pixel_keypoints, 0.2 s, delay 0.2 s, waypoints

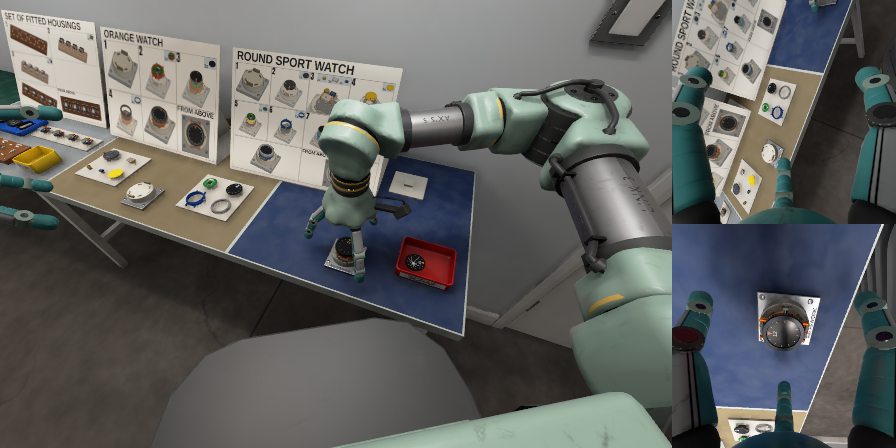R 23 35 551, 0 65 76, -71 53 -46, 142, tips 0 -82 147, 70 41 147, -70 41 147. L -400 -69 377, 66 3 75, 43 81 -41, 142, tips 0 82 147, 71 -41 147, -71 -41 147. Base. Camera 497, 0 -65 -76

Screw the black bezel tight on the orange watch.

R516432418540474436480543426t500499500i501501500m499500500 L096395500209495500210365500 B500500501
